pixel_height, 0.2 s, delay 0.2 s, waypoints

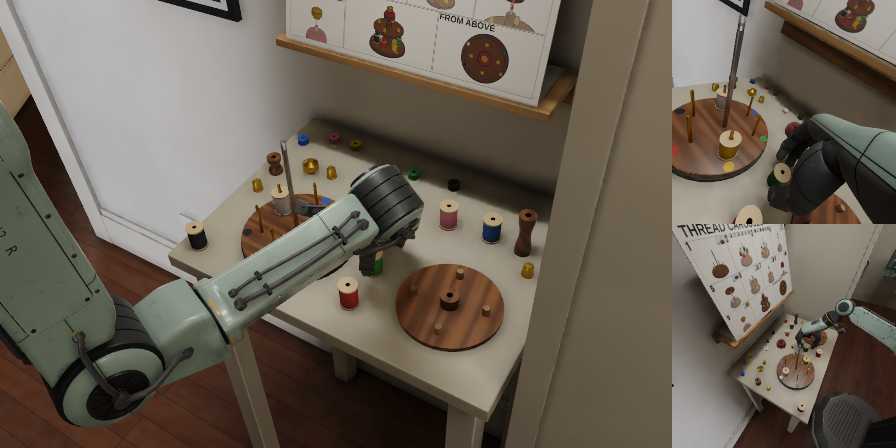R -3 755 703, -15 99 5, 30 0 95, 41, tips 19 26 149, 31 86 150, 8 87 150, -13 49 80. Camera 800, -5 70 71, 100 8 0

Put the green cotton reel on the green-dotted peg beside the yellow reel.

R373255036500501499483t500510500i500491500m500491500r500500499
